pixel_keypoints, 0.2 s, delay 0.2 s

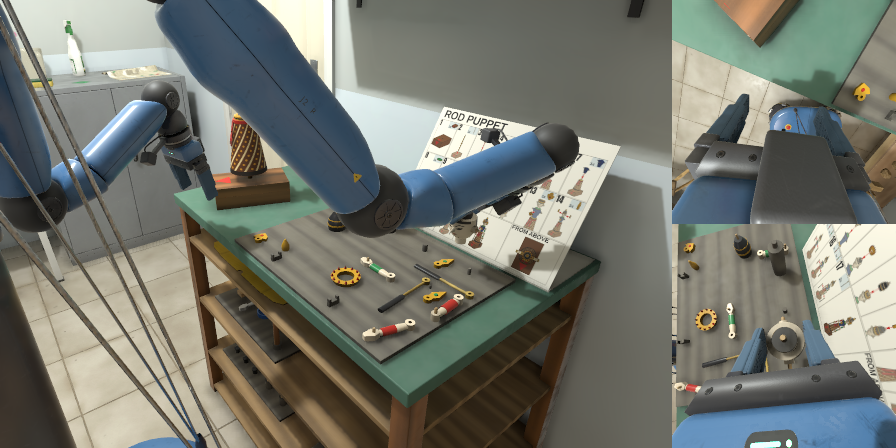R 249 -25 889, -39 42 82, 80 -28 53, 52. L -328 -86 1077, 16 78 61, 77 29 -57, 94. Base. Camera 520, 0 -89 -45

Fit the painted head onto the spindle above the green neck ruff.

R664428504611480506632468500 L343378500 B500500500
